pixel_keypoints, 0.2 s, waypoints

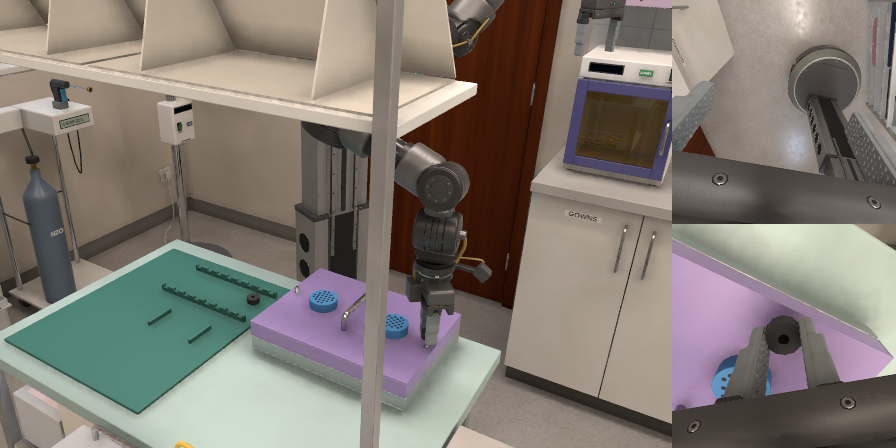R 170 199 1122, -1 90 43, 13 43 -89, 26. L 628 -426 1483, -1 90 43, -83 23 -51, 110. Base. Camera 760, 1 -90 -43

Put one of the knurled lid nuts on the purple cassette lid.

R597578499588653496594671503 L766159500 B500500500
